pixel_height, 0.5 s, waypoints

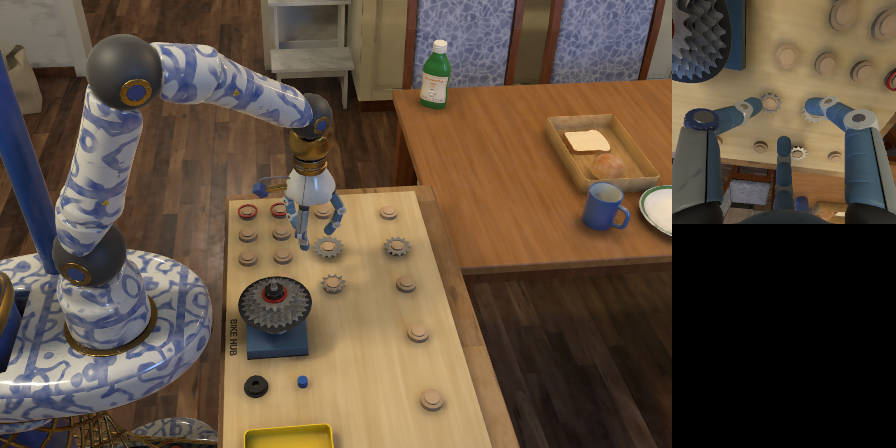R -36 852 949, -1 100 -1, 24 1 97, 54, tips 0 -35 147, 30 17 147, -30 18 147. Base. Camera 995, 1 66 75, 100 -1 0

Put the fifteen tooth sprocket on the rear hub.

R328233062500499499501t500500500i500500500m499500500 B500500500
